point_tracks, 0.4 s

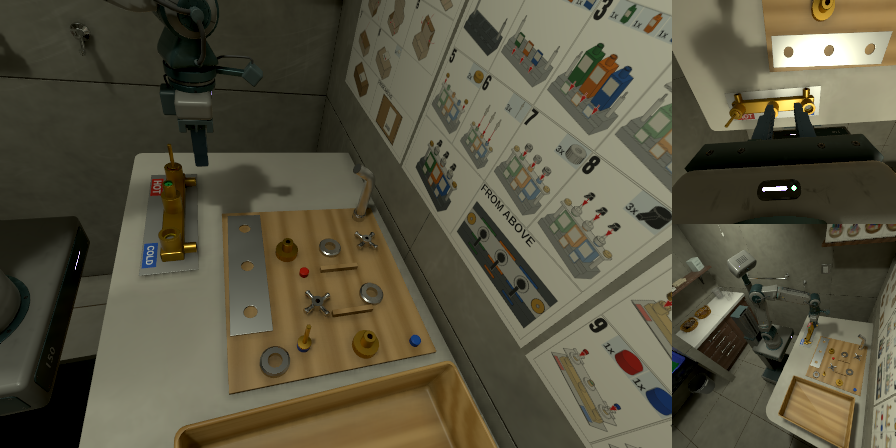R -233 -123 569, -18 69 70, 28 72 -63, 28. Base. Camera 1432, 19 -69 -70
0: (191.7, 83.3, 0.485)
1: (199.9, 143.9, 0.584)
2: (200.6, 160.1, 0.554)
base: (0.000, 0.000, 0.000)

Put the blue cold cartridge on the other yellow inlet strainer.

0: (231.5, 139.0, 0.457)
1: (232.8, 191.9, 0.558)
2: (235.7, 213.6, 0.525)
